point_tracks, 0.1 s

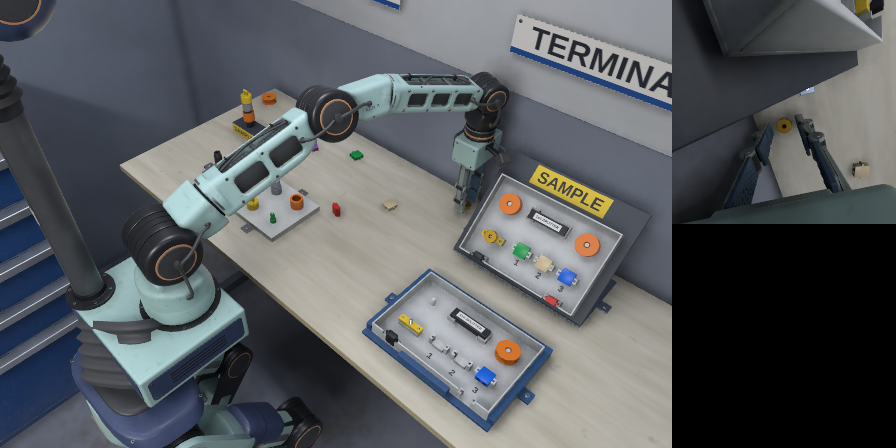R 307 -60 1317, 2 72 69, -71 50 -50, 41. Base. Camera 905, -1 -72 -69
0: (473.8, 156.5, 1.234)
1: (473.5, 191.5, 1.332)
2: (458.1, 203.9, 1.301)
base: (0.000, 0.000, 0.000)

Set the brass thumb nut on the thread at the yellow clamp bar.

0: (473.5, 157.2, 1.235)
1: (473.2, 192.1, 1.334)
2: (457.9, 204.5, 1.303)
